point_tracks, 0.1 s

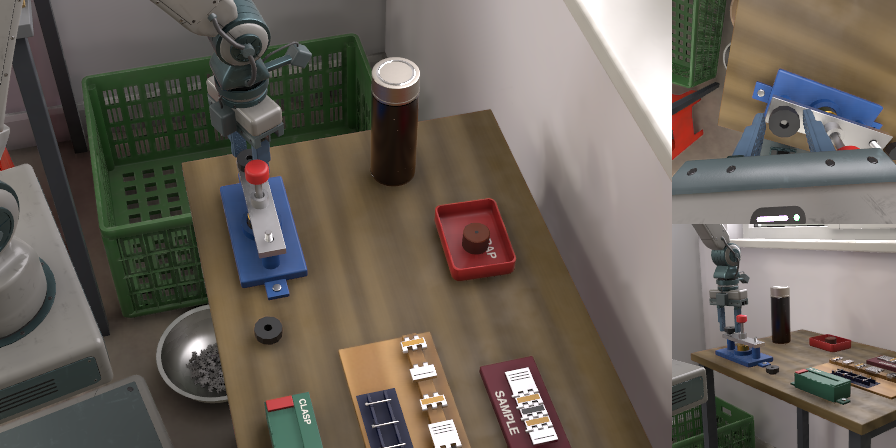R -118 -91 1546, 2 66 75, 61 59 -53, 44. Base. Camera 1180, -2 -66 -75
0: (242.3, 91.5, 1.456)
1: (236.3, 144.0, 1.563)
2: (262.8, 169.8, 1.529)
base: (0.000, 0.000, 0.000)

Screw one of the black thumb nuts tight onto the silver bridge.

0: (242.0, 92.6, 1.457)
1: (233.4, 144.9, 1.564)
2: (265.1, 170.9, 1.529)
